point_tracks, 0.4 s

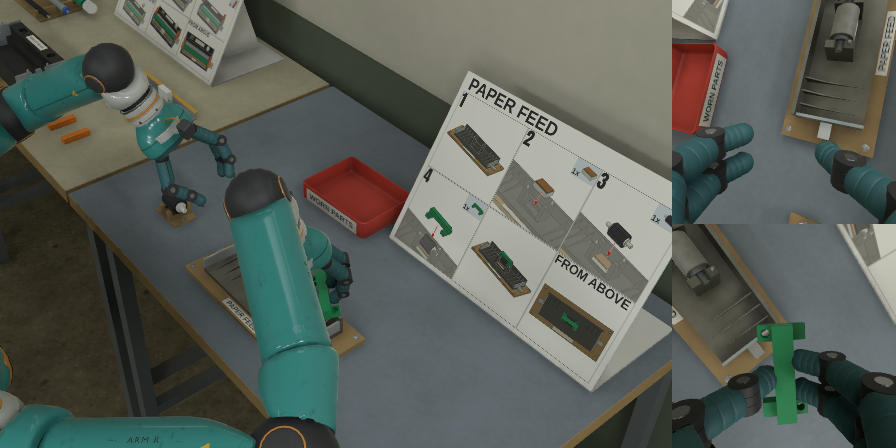R -18 89 1178, 30 49 82, 94 -30 -16, 7, tips 0 -12 143, 12 12 145, -12 12 146. L -193 -63 1370, 54 66 51, -59 74 -32, 43, tips 0 31 145, 12 -29 147, -12 -29 147. Base. Camera 957, 1 -77 -63
0: (290.8, 247.7, 1.079)
1: (311.6, 292.9, 1.180)
2: (330.8, 287.1, 1.176)
3: (0.000, -0.012, 0.143)
4: (0.012, 0.012, 0.145)
5: (-0.012, 0.012, 0.146)
10: (159.6, 126.2, 1.308)
11: (196.7, 197.1, 1.359)
12: (222.9, 167.5, 1.380)
13: (0.000, 0.031, 0.145)
14: (0.012, -0.029, 0.147)
15: (-0.012, -0.029, 0.147)
base: (0.000, 0.000, 0.000)

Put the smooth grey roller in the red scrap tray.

0: (305.6, 282.4, 1.035)
1: (344.0, 318.0, 1.134)
2: (358.1, 315.6, 1.125)
3: (0.000, 0.014, 0.128)
4: (0.012, -0.010, 0.134)
5: (-0.012, -0.012, 0.134)
10: (159.6, 125.8, 1.308)
11: (196.7, 196.7, 1.359)
12: (222.9, 167.0, 1.379)
14: (0.012, -0.030, 0.147)
15: (-0.012, -0.030, 0.147)
